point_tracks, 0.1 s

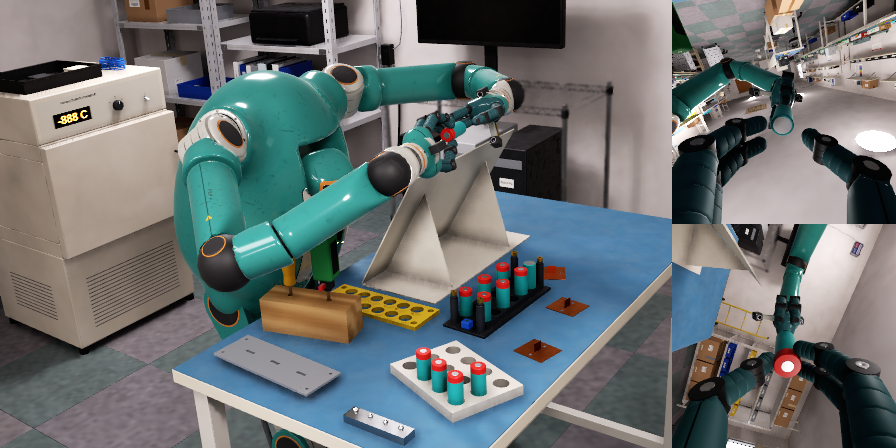R 204 -159 1548, 51 -34 79, -41 -90 -12, 16, tips 0 -16 145, 12 17 146, -12 18 146. L 247 -192 1616, -50 35 -80, 80 -16 -57, 33, tips 0 26 146, 12 -24 146, -12 -24 147. Base. Camera 793, -8 -93 -35
0: (418.4, 153.6, 1.452)
1: (450.7, 144.8, 1.550)
2: (442.8, 126.7, 1.545)
3: (0.000, -0.016, 0.145)
4: (0.012, 0.017, 0.146)
5: (-0.012, 0.018, 0.146)
10: (487.3, 107.2, 1.712)
11: (477.4, 118.9, 1.601)
12: (452.7, 125.4, 1.632)
13: (0.000, 0.026, 0.146)
14: (0.012, -0.024, 0.146)
15: (-0.012, -0.024, 0.147)
base: (0.000, 0.000, 0.000)

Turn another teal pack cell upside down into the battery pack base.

0: (418.4, 153.8, 1.452)
1: (449.1, 141.3, 1.549)
2: (444.4, 130.5, 1.546)
3: (0.000, 0.000, 0.139)
4: (0.012, 0.006, 0.142)
5: (-0.012, 0.005, 0.142)
10: (486.0, 110.0, 1.708)
11: (475.8, 120.5, 1.597)
12: (452.1, 126.8, 1.626)
13: (0.000, 0.023, 0.145)
14: (0.012, -0.024, 0.147)
15: (-0.012, -0.023, 0.147)
